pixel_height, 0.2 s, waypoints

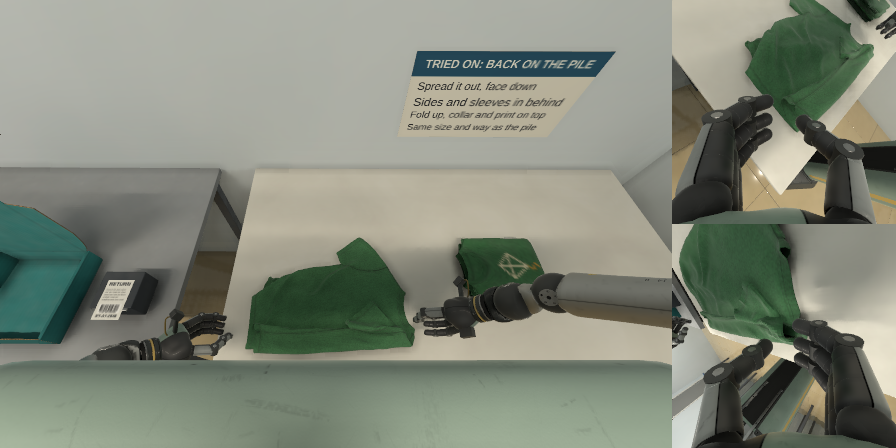R 239 763 176, -60 80 0, 79 60 -12, 23, tips 0 -22 144, 23 19 147, 0 19 146, -23 19 147. L -302 763 151, 68 61 40, 67 -31 -67, 27, tips 0 23 145, 23 -21 147, 0 -21 147, -23 -21 147. Base. Head 0 57. Camera 846, 0 84 54, 100 0 0

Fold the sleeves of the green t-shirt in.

R425313105501499493502t500500500i500502500m500502500r500502500 L217324107503514508499t500500500i500499500m500500500r500499500
